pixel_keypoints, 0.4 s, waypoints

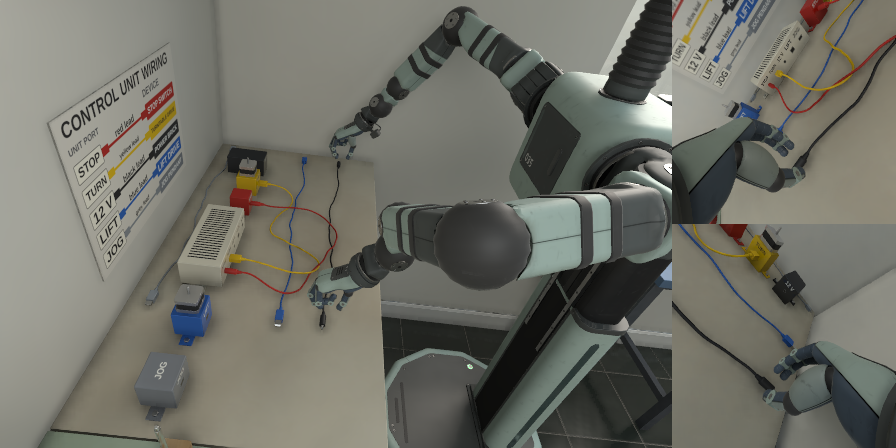R 21 -222 1291, -9 78 62, -99 -16 6, 24, tips 13 22 105, 20 57 106, 6 58 105, -8 34 55. L -11 159 796, -11 79 60, 98 19 -7, 25, tips 12 -21 105, 20 -57 106, 6 -58 106, -8 -34 55. Base. Camera 660, 11 -78 -61

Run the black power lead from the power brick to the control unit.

R505359516507410515497408515t500500500m500500500r500500500 L492574520496638520478632519t500500500i500500500m500500500r500500500 B500500500
